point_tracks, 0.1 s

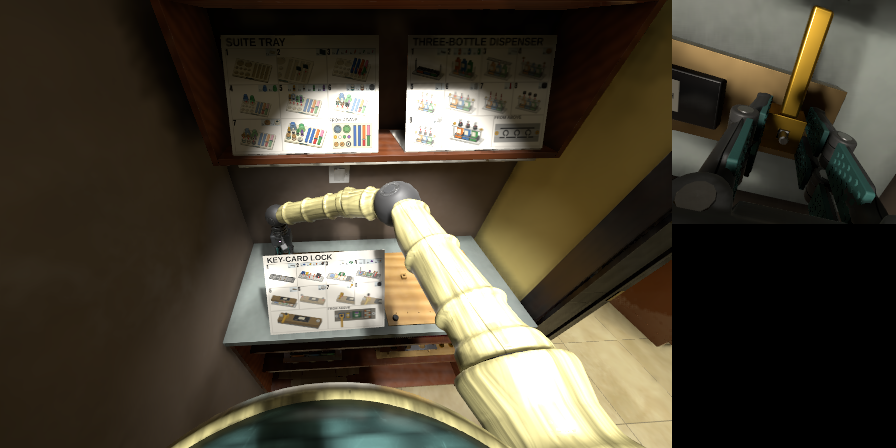R -227 142 1013, 0 75 66, -100 3 -4, 33. Base. Camera 843, 0 -76 -65
0: (280.5, 235.4, 0.934)
1: (290.8, 254.2, 1.013)
2: (278.9, 254.6, 1.012)
base: (0.000, 0.000, 0.000)

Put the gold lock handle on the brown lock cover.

0: (281.1, 235.9, 0.936)
1: (290.2, 254.5, 1.016)
2: (280.4, 254.9, 1.015)
